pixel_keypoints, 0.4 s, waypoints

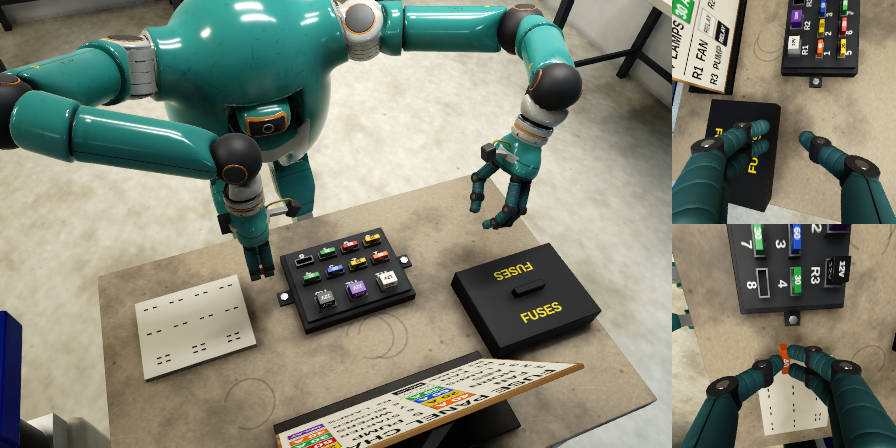R -135 70 849, 2 69 73, 34 68 -65, 2, tips 0 -8 144, 12 11 146, -12 11 146. L 264 -19 862, -30 81 51, -39 -59 71, 32, tips 0 25 146, 12 -24 147, -12 -24 147. Base. Camera 814, 1 -61 -79

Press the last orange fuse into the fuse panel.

R458462543463529536466539540t500532477i500472485m500472484 L680392500638468502657496497t500500500i500500500m500500500 B500500500
